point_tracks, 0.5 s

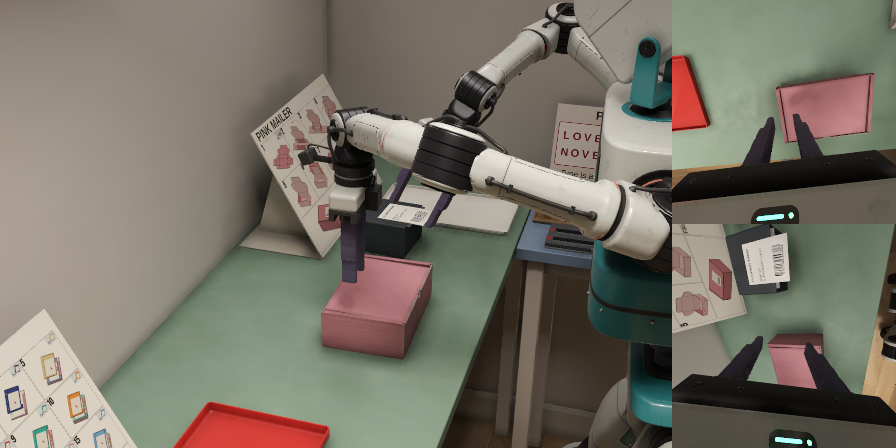R 150 -30 1882, -40 82 41, 75 55 -36, 78. L 30 78 1671, 1 90 44, 30 -42 86, 34. Base. Camera 969, -1 -90 -44
0: (440.5, 154.9, 1.833)
1: (393.2, 193.8, 1.900)
2: (432.6, 221.4, 1.865)
10: (352.6, 204.8, 1.619)
11: (356.9, 261.1, 1.694)
12: (347.9, 275.6, 1.648)
base: (0.000, 0.000, 0.000)

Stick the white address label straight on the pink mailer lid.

0: (483.7, 156.1, 1.890)
1: (428.4, 187.5, 1.927)
2: (454.6, 212.6, 1.920)
10: (352.2, 204.9, 1.619)
11: (356.9, 261.0, 1.695)
12: (347.9, 275.6, 1.649)
